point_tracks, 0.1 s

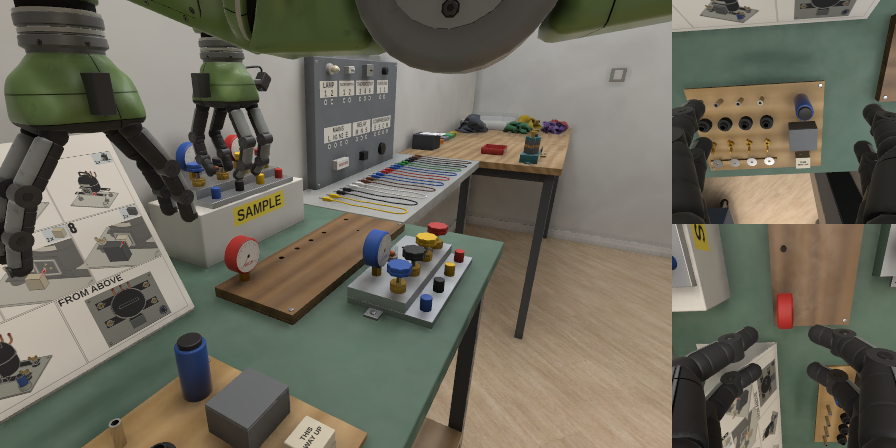R -158 -88 597, 0 93 35, 86 18 -48, 41, tips 18 -29 147, 18 28 146, -18 28 146, -18 -29 146. L -214 3 363, 0 94 35, 59 -29 76, 126, tips 18 74 147, 18 -74 147, -18 -74 147, -18 74 147. Base. Camera 323, 0 -94 -35
0: (224.0, 82.7, 0.555)
1: (217.8, 163.6, 0.612)
2: (246.8, 168.0, 0.582)
3: (0.018, -0.029, 0.147)
4: (0.018, 0.028, 0.146)
5: (-0.018, 0.028, 0.146)
6: (-0.018, -0.029, 0.146)
10: (75.1, 90.5, 0.321)
11: (175.9, 206.1, 0.419)
12: (10.7, 253.0, 0.308)
13: (0.018, 0.074, 0.147)
14: (0.018, -0.074, 0.147)
15: (-0.018, -0.074, 0.147)
16: (-0.018, 0.074, 0.147)
base: (0.000, 0.000, 0.000)

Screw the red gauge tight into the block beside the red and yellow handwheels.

0: (224.2, 82.7, 0.555)
1: (218.1, 163.5, 0.612)
2: (247.0, 168.0, 0.582)
6: (-0.018, -0.028, 0.147)
10: (74.8, 90.7, 0.321)
11: (175.6, 206.4, 0.419)
12: (10.3, 253.2, 0.308)
base: (0.000, 0.000, 0.001)
